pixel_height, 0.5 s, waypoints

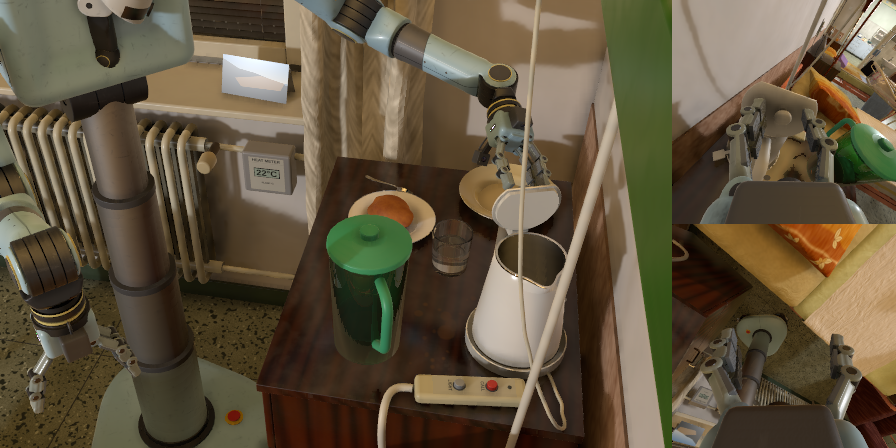R -345 833 669, 0 100 0, -83 0 -55, 104. L 308 777 1041, 7 28 -96, -93 -34 -17, 48. Camera 1075, -1 64 77, 100 1 0

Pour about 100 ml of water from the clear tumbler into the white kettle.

R085386243 L520180298504497501501
